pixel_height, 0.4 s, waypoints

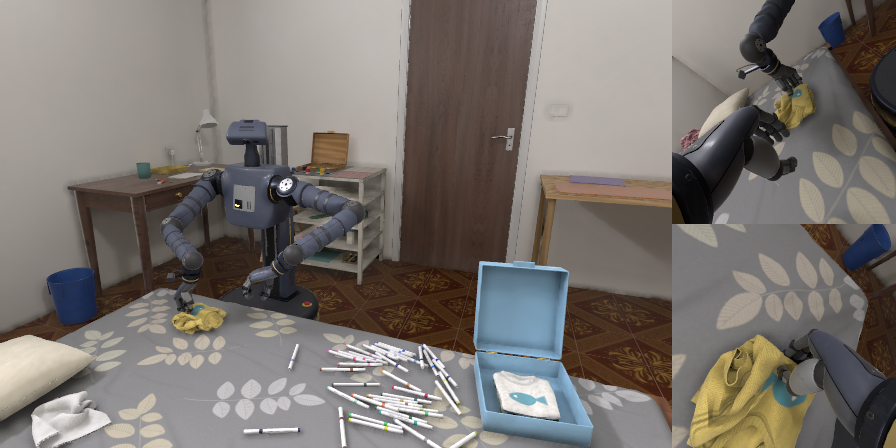R -562 771 1433, 33 93 -16, -84 37 41, 0, tips 17 48 119, 20 63 125, 4 62 124, -12 60 122, -27 62 109. L -286 663 1372, -21 98 2, 97 21 -13, 34, tips 15 -23 124, 21 -71 125, 4 -72 125, -13 -72 122, -28 -74 109. Base. Camera 791, 0 28 96, 100 0 0

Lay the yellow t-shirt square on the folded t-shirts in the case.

R190314019498500495500t504526484i500475491m500489496r500498500l500497500 L257295128500500500499t500499500i500500500m500500499r500500500l500500500 B500500500
